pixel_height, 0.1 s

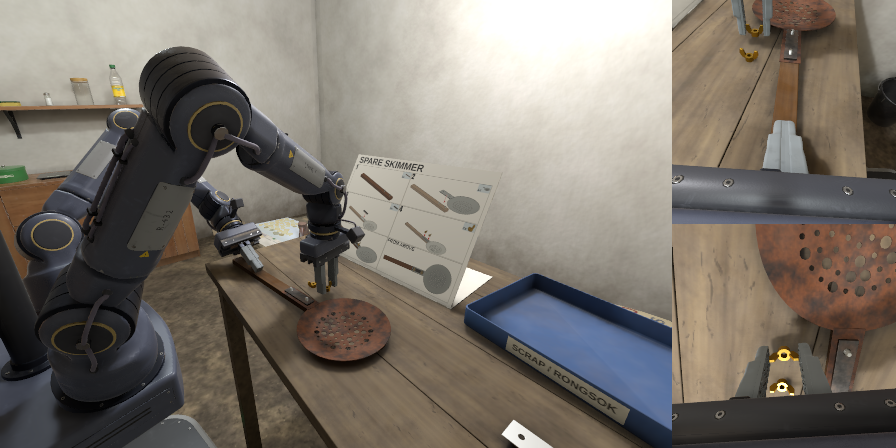R -29 372 610, 0 100 0, -63 0 -78, 29. L -208 371 703, 60 55 -58, -70 1 -72, 0. Base. Camera 400, -1 35 94, 100 3 0

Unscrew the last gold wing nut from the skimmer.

R327288017500501500512 L257269017502500503500 B500500500
